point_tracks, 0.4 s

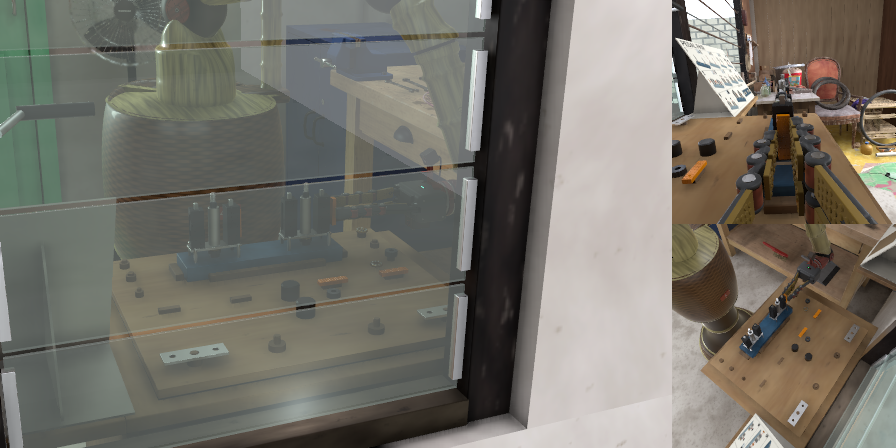R 13 -24 1538, -92 11 -37, -39 -32 86, 12. Base. Camera 596, 2 -94 -34
0: (405.0, 201.9, 1.583)
1: (346.4, 212.0, 1.524)
2: (339.0, 206.3, 1.552)
base: (0.000, 0.000, 0.000)

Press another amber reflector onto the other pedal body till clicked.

0: (397.7, 204.1, 1.579)
1: (337.3, 212.7, 1.525)
2: (332.8, 209.1, 1.542)
